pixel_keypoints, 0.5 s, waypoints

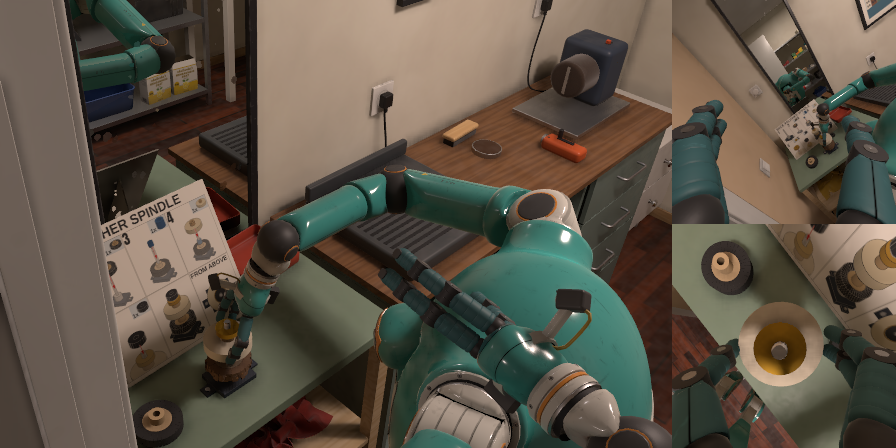R -198 208 1346, -43 76 48, -20 -60 77, 89, tips 0 -55 146, 12 51 147, -12 51 146. L 106 64 717, -53 -52 67, 64 28 72, 126, tips 0 75 145, 12 -74 147, -12 -74 147. Base. Camera 1085, 6 -80 -59

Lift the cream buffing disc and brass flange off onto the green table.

R417596500394691507392642493t500516500i500482499m500486500 L691712500 B500500500
